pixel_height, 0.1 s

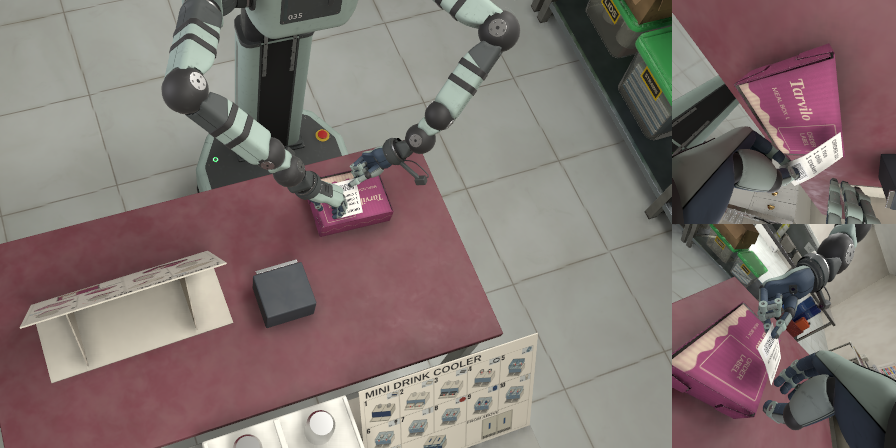R 169 1755 895, 3 100 -7, 100 -2 4, 19, tips 13 23 104, 18 55 105, 4 56 105, -11 56 103. L 226 1748 960, -76 26 -60, 20 -78 -59, 0, tips 13 -36 104, 14 -44 105, 5 -38 52, -8 -36 47. Base. Camera 1876, 10 90 44, 99 -11 0

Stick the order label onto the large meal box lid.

R326207122500500500499t500501500m500499500r499501500 L343181125503504501501t502490496i501509496m500500500r500500500 B500500500
